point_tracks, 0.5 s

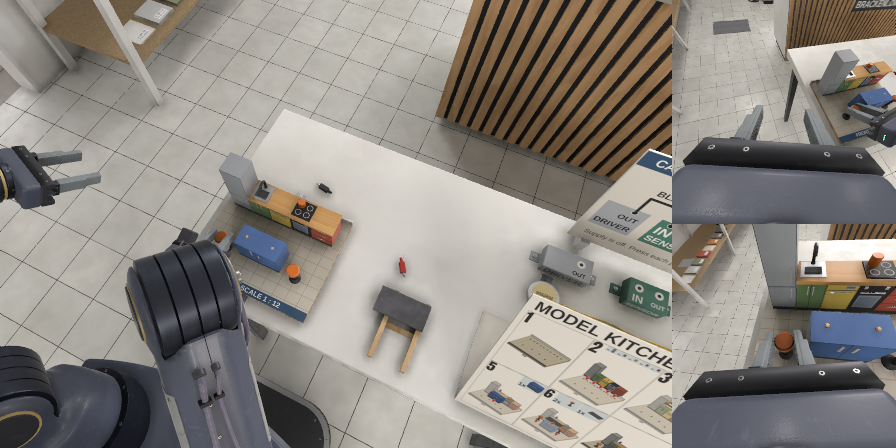R -242 27 868, 21 -45 86, 96 25 -11, 26. L -475 -107 775, 58 -28 76, 70 65 -30, 59. Base. Camera 1687, 0 -42 -91
0: (190.5, 267.1, 0.764)
1: (209.7, 233.2, 0.871)
2: (230.3, 238.7, 0.866)
10: (6.7, 178.7, 0.683)
11: (93.7, 179.2, 0.763)
12: (72.0, 153.8, 0.787)
base: (0.000, 0.000, 0.000)

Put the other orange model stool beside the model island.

0: (191.6, 268.0, 0.768)
1: (207.5, 233.3, 0.875)
2: (234.1, 240.4, 0.869)
10: (6.6, 178.7, 0.683)
11: (93.6, 179.2, 0.763)
12: (71.9, 153.8, 0.787)
